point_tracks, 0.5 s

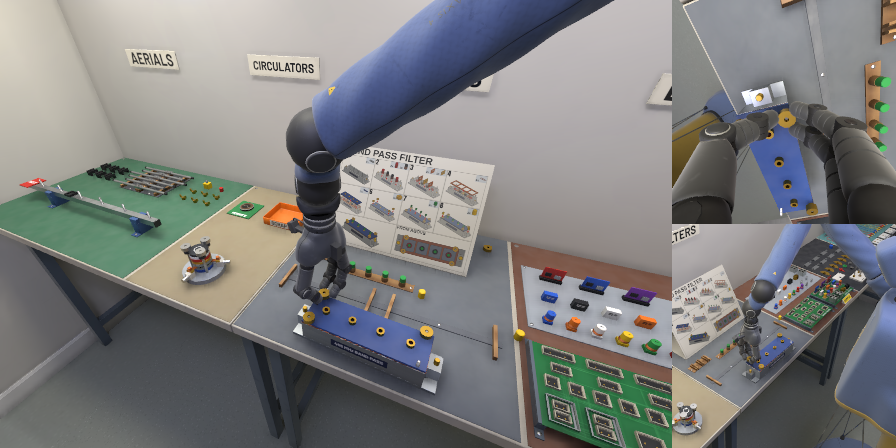R -29 147 649, 1 82 57, 69 -42 59, 12, tips 0 -18 176, 15 16 177, -15 17 177. Camera 577, 0 -82 -57
0: (319.9, 247.5, 0.581)
1: (316.6, 294.3, 0.640)
2: (327.2, 286.1, 0.659)
3: (0.000, -0.018, 0.176)
4: (0.015, 0.016, 0.177)
5: (-0.015, 0.017, 0.177)

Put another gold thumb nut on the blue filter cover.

0: (319.5, 246.6, 0.583)
1: (317.2, 288.2, 0.654)
2: (326.0, 289.6, 0.650)
3: (0.000, -0.007, 0.172)
4: (0.015, 0.008, 0.174)
5: (-0.015, 0.007, 0.174)
